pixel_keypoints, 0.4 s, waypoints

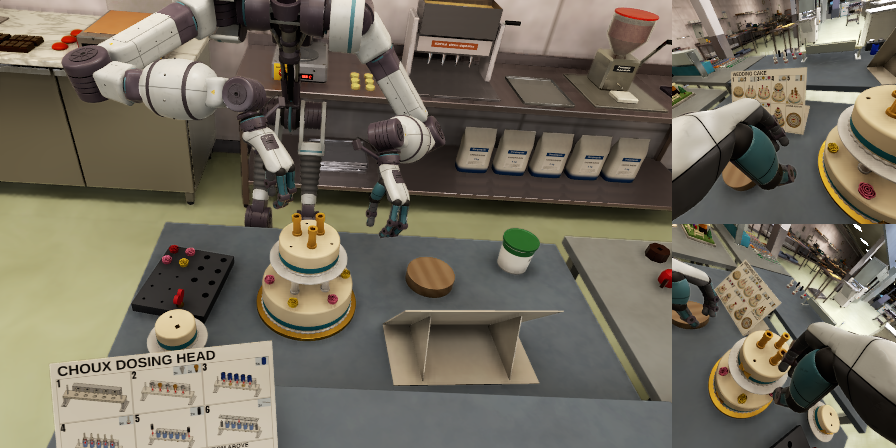R -147 -72 1242, -7 79 61, 58 53 -62, 30, tips 21 33 153, 30 83 155, 6 83 154. L 117 5 1370, -34 86 38, -61 -51 61, 37, tips 22 -29 154, 30 -87 155, 6 -87 154. Base. Camera 1021, 8 -79 -61

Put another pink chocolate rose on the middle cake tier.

R390420565387471561398486562t500500501i500500500m500500500 L558444500536494499547508502t500500500i500501500m500500500 B500500500
